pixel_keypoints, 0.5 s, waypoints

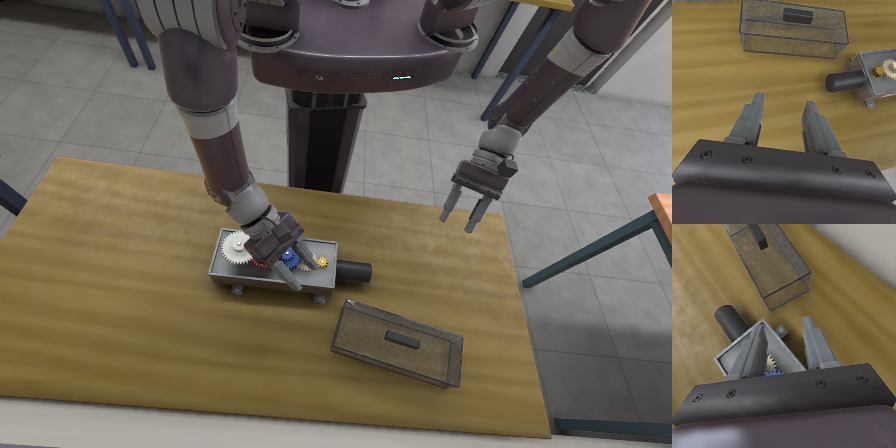R -66 98 633, 49 74 46, -58 67 -46, 44. L 261 -5 693, -37 89 25, -91 -41 10, 47. Base. Camera 737, 12 -49 -86

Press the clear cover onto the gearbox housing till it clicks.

R483563461527595480511642471 L646418500605485500634504500 B500499500
